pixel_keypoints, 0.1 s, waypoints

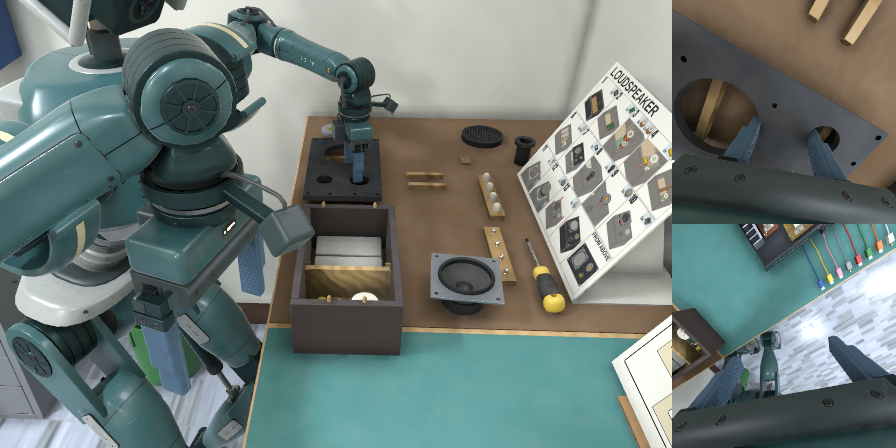R -99 85 486, 0 82 57, -38 53 -76, 110. L 38 -119 1256, 0 83 56, 23 55 -80, 57. Base. Camera 656, 0 -82 -57

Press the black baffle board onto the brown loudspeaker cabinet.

R362470502418580501336734500 L519285455522379460514358456 B500500500
